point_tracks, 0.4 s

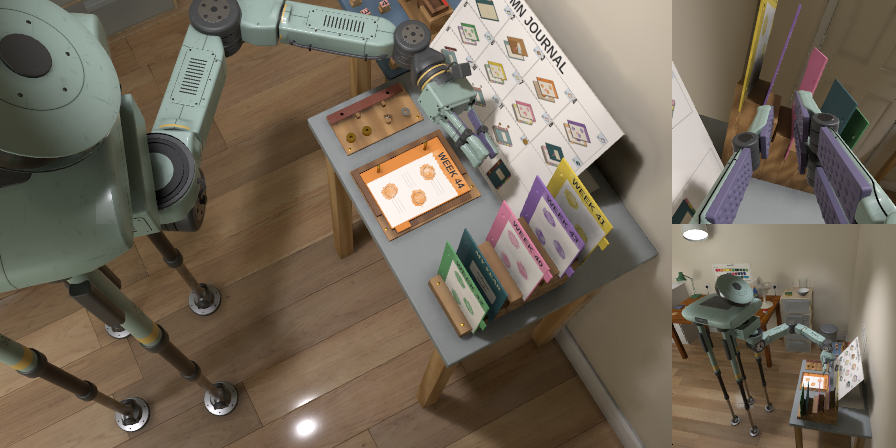R 259 -129 1345, 49 82 -29, -83 34 -44, 18. Base. Camera 2198, -3 -37 -93
0: (446.2, 96.4, 1.380)
1: (490.6, 146.2, 1.354)
2: (474.4, 152.7, 1.337)
base: (0.000, 0.000, 0.000)

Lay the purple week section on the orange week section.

0: (477.3, 110.9, 1.331)
1: (524.4, 160.7, 1.293)
2: (505.0, 170.6, 1.288)
